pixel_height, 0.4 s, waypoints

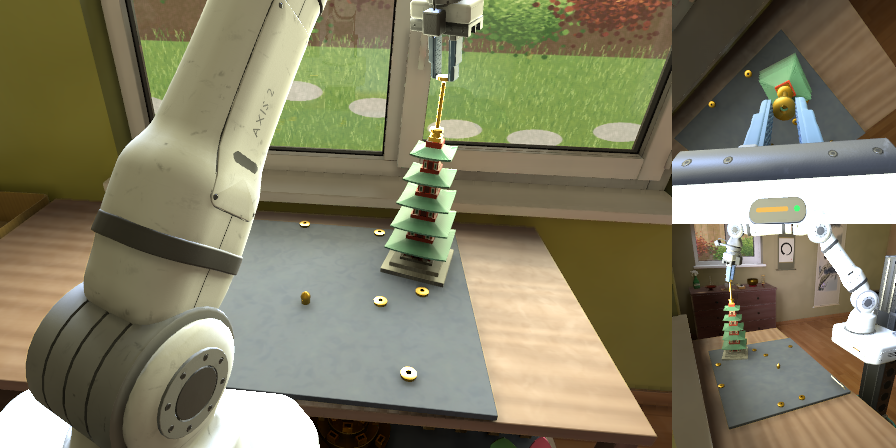R 198 166 817, 16 97 17, 73 0 -69, 24. Base. Camera 600, 1 51 86, 100 -2 0

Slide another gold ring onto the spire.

R442085408500500500497 B500500500
